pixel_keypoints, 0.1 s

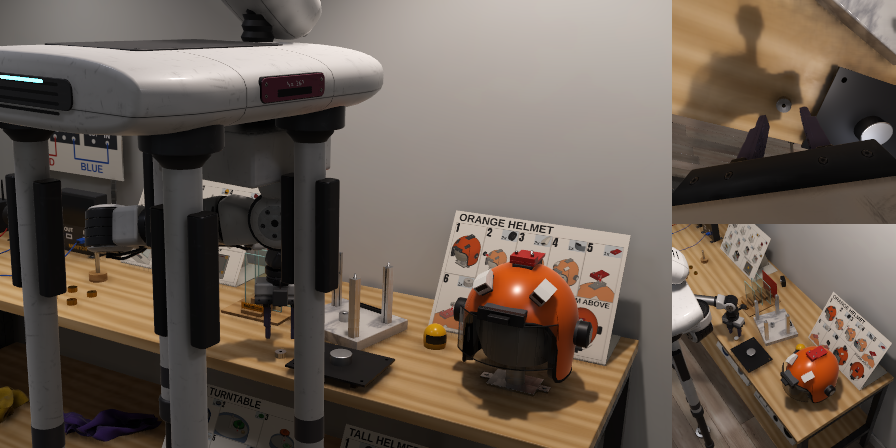R -122 238 1779, -3 97 26, 100 2 3, 44. Base. Camera 752, 2 -97 -26

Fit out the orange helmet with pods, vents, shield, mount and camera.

R445595504 B500500500
